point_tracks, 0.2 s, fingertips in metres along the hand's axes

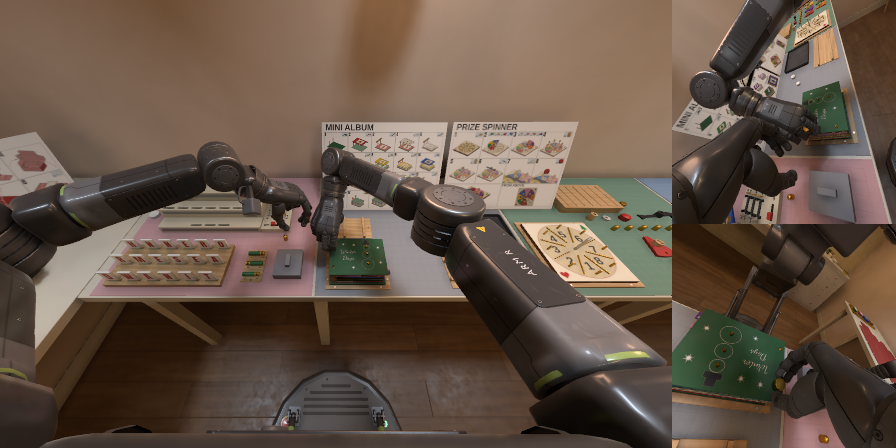R -8 51 651, 0 66 75, -29 72 -63, 20, tips 15 29 124, 24 64 126, 6 64 125, -10 41 66, -21 39 59. L -107 -1 572, 0 67 74, -87 37 -33, 28, tips 15 -25 125, 24 -68 125, 6 -68 126, -10 -40 66, -21 -39 59. Base. Head 0 47. Camera 601, 0 -66 -75
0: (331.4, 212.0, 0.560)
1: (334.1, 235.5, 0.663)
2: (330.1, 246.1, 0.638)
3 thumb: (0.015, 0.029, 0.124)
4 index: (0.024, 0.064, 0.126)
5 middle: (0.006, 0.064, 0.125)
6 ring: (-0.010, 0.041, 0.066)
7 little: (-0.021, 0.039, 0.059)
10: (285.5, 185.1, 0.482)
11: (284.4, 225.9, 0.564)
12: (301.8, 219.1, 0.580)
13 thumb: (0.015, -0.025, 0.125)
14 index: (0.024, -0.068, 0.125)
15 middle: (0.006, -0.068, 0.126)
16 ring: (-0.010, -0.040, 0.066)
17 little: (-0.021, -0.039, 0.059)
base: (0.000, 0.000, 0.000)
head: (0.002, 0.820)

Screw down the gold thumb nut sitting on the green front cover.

0: (331.5, 212.0, 0.561)
1: (333.9, 236.5, 0.661)
2: (330.5, 245.0, 0.641)
3 thumb: (0.015, 0.034, 0.124)
4 index: (0.024, 0.059, 0.125)
5 middle: (0.006, 0.059, 0.125)
6 ring: (-0.010, 0.041, 0.065)
10: (285.7, 185.2, 0.482)
11: (284.6, 226.0, 0.564)
12: (301.9, 219.1, 0.580)
16 ring: (-0.010, -0.041, 0.066)
